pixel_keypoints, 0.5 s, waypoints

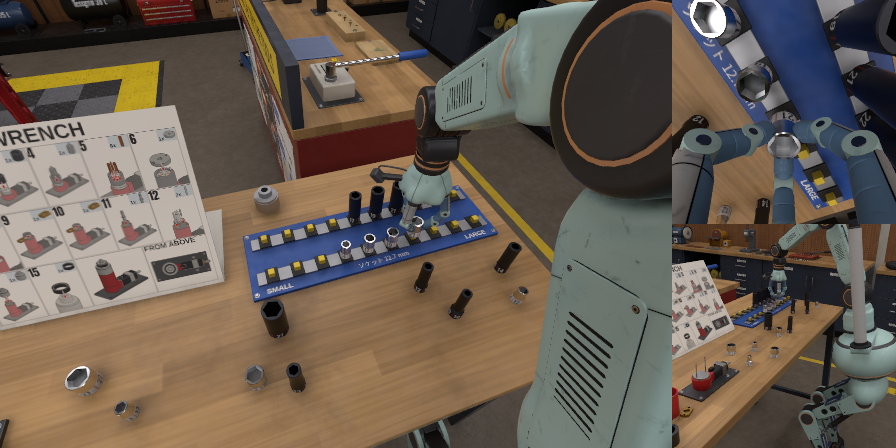R 167 -5 669, 2 65 76, 64 -59 49, 20, tips 0 -17 145, 15 9 145, -17 10 146. Base. Camera 565, 0 -66 -75

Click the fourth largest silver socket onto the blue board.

R587438517573507520580496509t499518491i474490484m530485479 B500500500
